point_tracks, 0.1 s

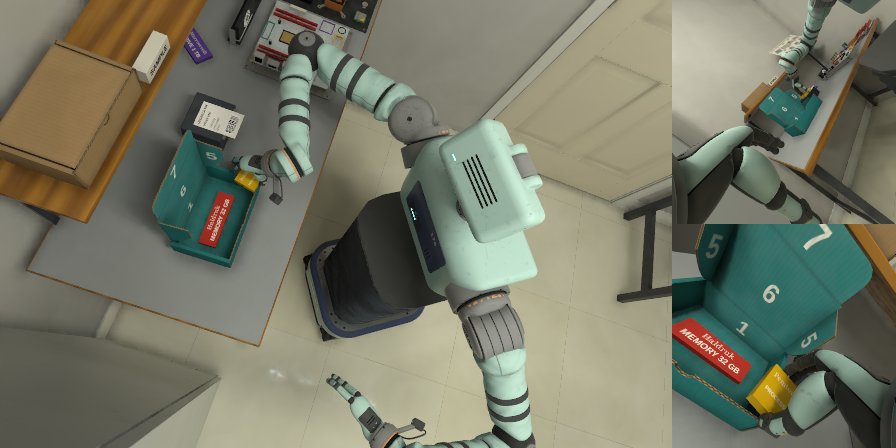R -215 -117 1089, -18 28 94, -89 -45 -3, 52, tips 13 11 104, 18 77 107, 3 75 105. L 19 379 960, -50 -3 86, 50 80 32, 81, tips 13 11 103, 18 -89 104, 4 -89 106. Base. Camera 1961, 19 -29 -94
0: (249.8, 156.2, 0.976)
1: (262.8, 183.2, 1.090)
2: (237.3, 170.1, 1.088)
3: (0.013, 0.011, 0.104)
4: (0.018, 0.077, 0.107)
5: (0.003, 0.075, 0.105)
10: (374.9, 415.9, 0.856)
11: (354.5, 408.3, 0.976)
12: (332.0, 377.8, 0.943)
13: (0.013, 0.011, 0.103)
14: (0.018, -0.089, 0.104)
15: (0.004, -0.089, 0.106)
base: (0.000, 0.000, 0.000)

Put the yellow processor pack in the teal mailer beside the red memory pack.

0: (233.6, 164.1, 0.963)
1: (245.9, 188.8, 1.077)
2: (224.5, 179.8, 1.074)
3: (0.013, 0.022, 0.103)
4: (0.018, 0.076, 0.107)
5: (0.003, 0.065, 0.104)
10: (375.0, 416.0, 0.856)
11: (354.5, 408.3, 0.976)
12: (332.1, 377.9, 0.943)
13: (0.012, 0.010, 0.103)
14: (0.018, -0.089, 0.105)
